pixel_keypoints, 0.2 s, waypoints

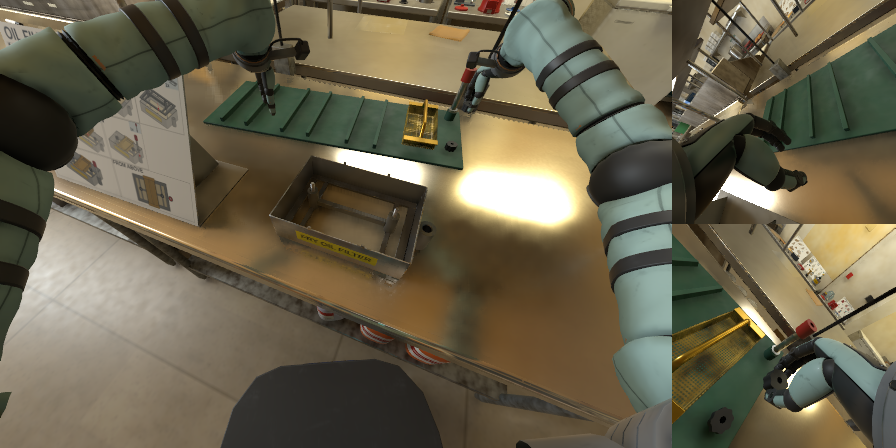R 340 -303 568, -1 56 83, 25 -80 54, 22, tips 13 21 104, 20 57 105, 6 56 105. L -148 -272 505, -2 56 83, 33 79 -52, 40, tips 13 -13 105, 20 -65 105, 5 -66 105. Base. Camera 1286, 1 -56 -83

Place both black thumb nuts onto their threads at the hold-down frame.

R662233496633324503633316489t501510497i499494498m500495498 L419220501t500500500i500500500m500500500 B500500500
